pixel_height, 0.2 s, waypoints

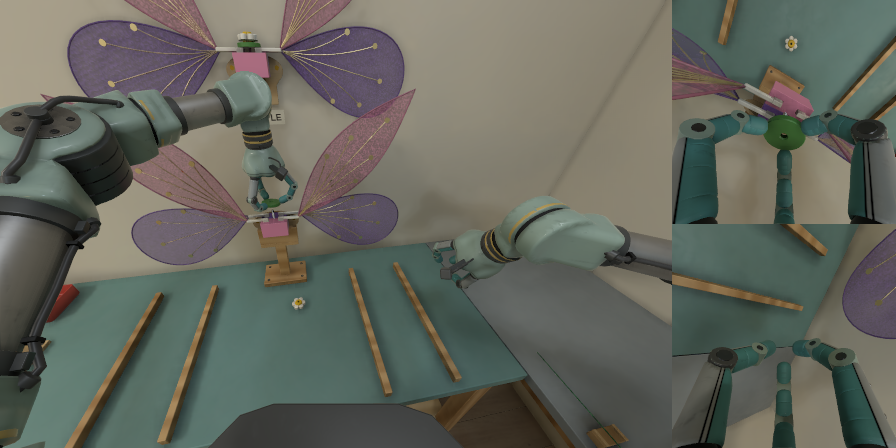R 264 379 381, -9 82 56, 4 -56 83, 23, tips 0 -19 146, 17 10 146, -16 9 146. L -168 286 508, -1 100 6, -35 5 -94, 40, tips 0 29 133, 25 -13 133, -24 -13 134. Base. Head 0 34. Camera 596, 0 57 82, 100 0 0

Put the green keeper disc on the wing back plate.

R447263217500500500501t500499500i501500500m500500500 L271205301512499501485t500494498i490504495m508504496 B500500500
